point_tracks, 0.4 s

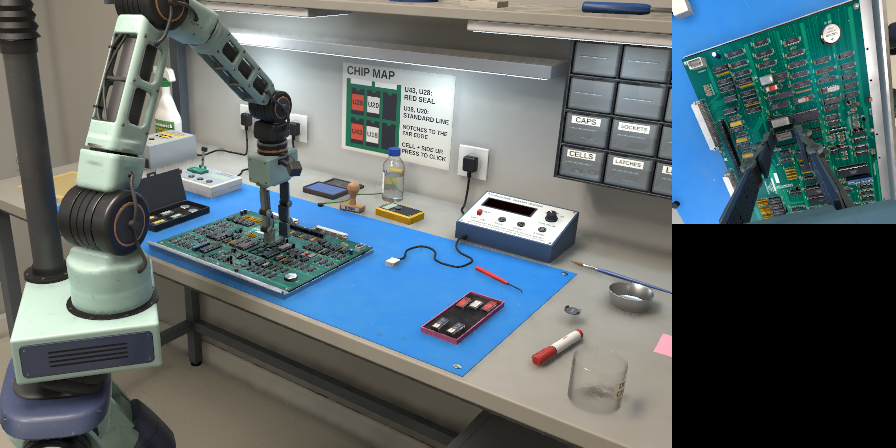R -129 16 1562, 2 92 40, -61 33 -72, 36. Base. Camera 617, 1 -94 -35
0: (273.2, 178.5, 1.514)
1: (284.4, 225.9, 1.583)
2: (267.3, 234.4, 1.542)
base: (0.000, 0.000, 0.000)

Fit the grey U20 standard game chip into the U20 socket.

0: (272.4, 182.6, 1.514)
1: (286.1, 228.5, 1.587)
2: (265.7, 239.2, 1.540)
